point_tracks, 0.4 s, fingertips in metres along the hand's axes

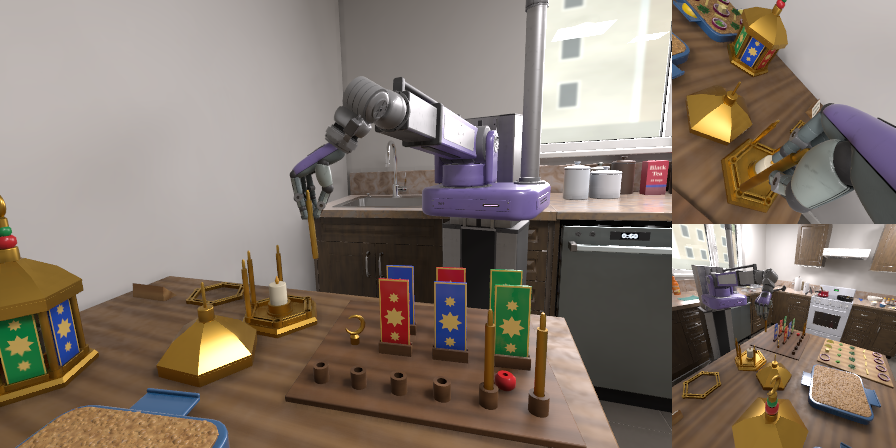R -45 -23 699, 6 98 18, -98 3 19, 0, tips 15 41 121, 21 62 123, 4 50 121, -13 52 120, -27 54 107. Base. Camera 1200, -6 -98 -19
0: (306.9, 148.1, 0.677)
1: (316.6, 210.9, 0.697)
2: (306.6, 211.3, 0.700)
3 thumb: (0.015, 0.041, 0.121)
4 index: (0.021, 0.062, 0.123)
5 middle: (0.004, 0.050, 0.121)
6 ring: (-0.013, 0.052, 0.120)
7 little: (-0.027, 0.054, 0.107)
base: (0.000, 0.000, 0.000)

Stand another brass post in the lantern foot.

0: (297.1, 142.2, 0.762)
1: (305.4, 198.5, 0.781)
2: (297.3, 198.5, 0.789)
3 thumb: (0.017, 0.050, 0.117)
4 index: (0.020, 0.055, 0.121)
5 middle: (0.004, 0.049, 0.121)
7 little: (-0.027, 0.053, 0.107)
